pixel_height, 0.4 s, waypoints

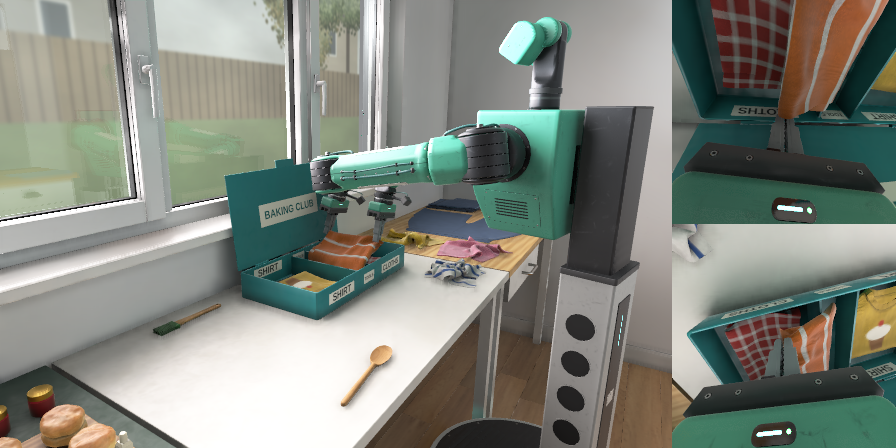R 137 413 1465, -16 98 -12, -56 -19 -81, 2. L -30 415 1579, -26 97 -1, -57 -16 -81, 2. Base. Camera 543, 0 24 97, 100 0 0

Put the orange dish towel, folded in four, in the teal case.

R385238113497500502498 L337230111499500501498 B500500500
